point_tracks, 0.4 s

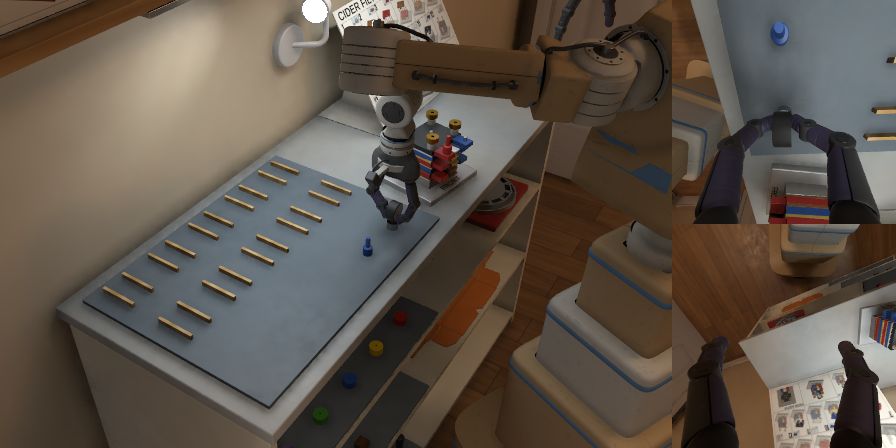R 505 -398 1480, 0 79 62, -85 33 -41, 126, tips 0 -74 146, 0 74 147. L 107 -18 1363, 0 78 62, -83 -34 43, 11, tips 0 13 145, 0 -14 146. Base. Camera 871, 0 -78 -62
0: (596.2, -31.9, 1.405)
1: (608.1, 19.5, 1.510)
2: (557.4, 35.3, 1.449)
3: (0.000, -0.074, 0.146)
4: (0.000, 0.074, 0.147)
10: (395.0, 159.8, 1.288)
11: (384.8, 210.6, 1.370)
12: (398.9, 216.1, 1.356)
13: (0.000, 0.013, 0.145)
14: (0.000, -0.014, 0.146)
base: (0.000, 0.000, 0.000)

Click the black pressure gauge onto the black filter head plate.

0: (596.2, -31.8, 1.405)
1: (608.2, 19.5, 1.510)
2: (557.5, 35.3, 1.450)
10: (397.0, 134.4, 1.258)
11: (388.9, 188.8, 1.337)
12: (398.4, 192.3, 1.328)
13: (0.000, -0.021, 0.123)
14: (0.000, 0.036, 0.106)
